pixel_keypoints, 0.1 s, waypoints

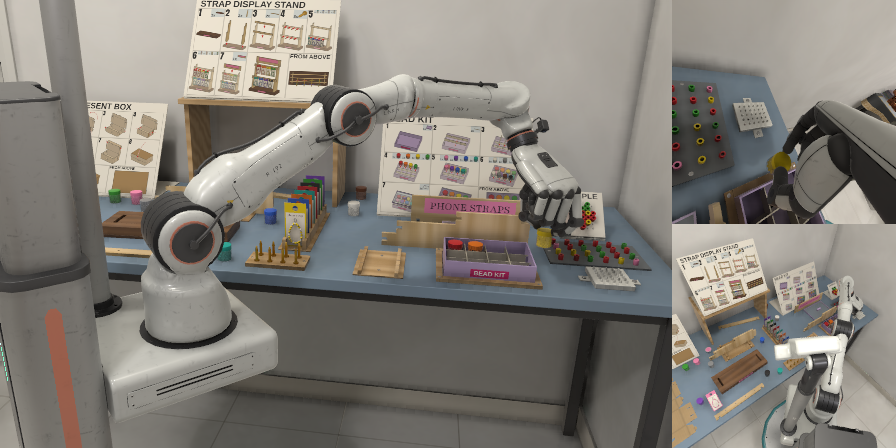R 454 21 1301, -4 92 39, 56 34 -76, 13, tips 24 41 155, 25 89 156, 9 62 94, -14 58 83, -31 58 76. Base. Camera 543, 1 -94 -34

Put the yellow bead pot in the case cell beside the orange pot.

R679416526666491520674495530t500503499i500497499m500501499r500500500l500500499 B501500500
